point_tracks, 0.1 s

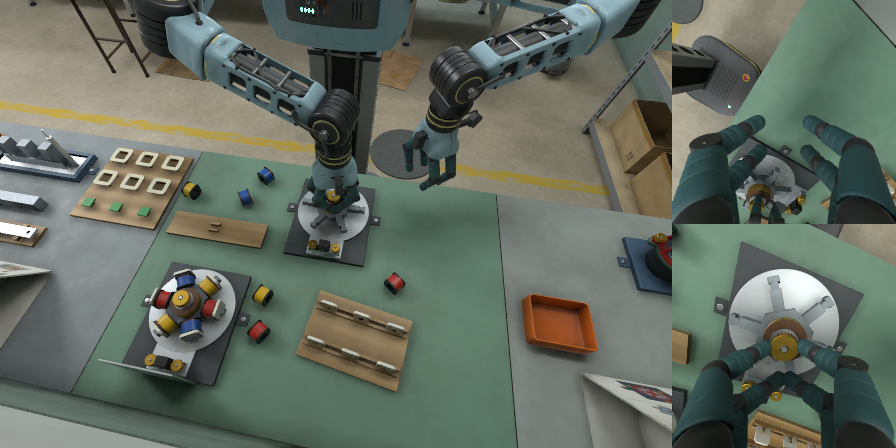R -3 -47 702, 0 53 85, 98 -15 9, 23, tips 18 -19 130, 19 20 131, -19 5 126, -19 -5 126. L 186 -108 694, 0 53 85, 42 77 -48, 38, tips 19 27 131, 19 -27 131, -19 -27 131, -19 27 131. Base. Camera 647, 0 -53 -85
0: (333.4, 162.0, 0.600)
1: (323.7, 202.1, 0.700)
2: (343.4, 199.3, 0.704)
3: (0.018, -0.019, 0.130)
4: (0.019, 0.020, 0.131)
5: (-0.019, 0.005, 0.126)
6: (-0.019, -0.005, 0.126)
10: (439.0, 127.3, 0.592)
11: (431.2, 181.6, 0.680)
12: (416.1, 162.2, 0.708)
13: (0.019, 0.027, 0.131)
14: (0.019, -0.027, 0.131)
15: (-0.019, -0.027, 0.131)
16: (-0.019, 0.027, 0.131)
base: (0.000, 0.000, 0.000)

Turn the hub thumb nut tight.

0: (333.3, 161.7, 0.599)
1: (323.1, 201.8, 0.699)
2: (343.8, 199.0, 0.703)
3: (0.018, -0.021, 0.130)
4: (0.019, 0.022, 0.131)
5: (-0.019, 0.007, 0.126)
6: (-0.019, -0.007, 0.126)
10: (438.8, 127.3, 0.592)
11: (431.2, 181.6, 0.680)
12: (416.0, 162.1, 0.708)
13: (0.019, 0.027, 0.132)
